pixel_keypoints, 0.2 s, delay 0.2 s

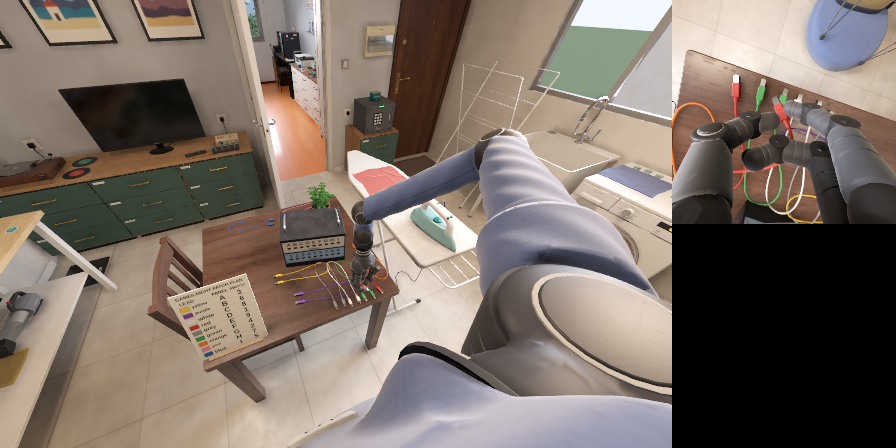R 117 268 1030, 5 86 51, -79 35 -50, 0, tips 0 -16 166, 15 8 175, -15 -25 119. Base. Camera 1731, 0 -72 -69

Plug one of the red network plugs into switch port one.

R512563486516591493515596489t500505498i500489494m500500500 B500500500
